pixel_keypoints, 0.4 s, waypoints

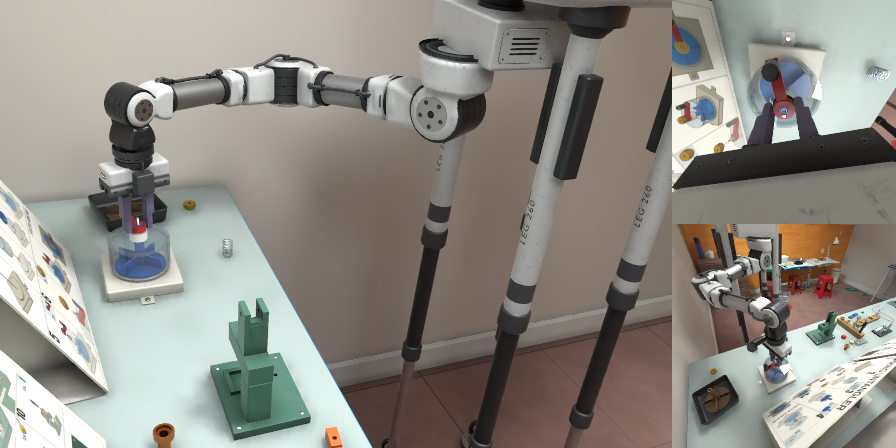R -361 -2 1235, -9 88 48, 76 -25 59, 28. Base. Camera 743, 8 -87 -48

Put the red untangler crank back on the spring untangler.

R299407501286505497318492504 B500500500
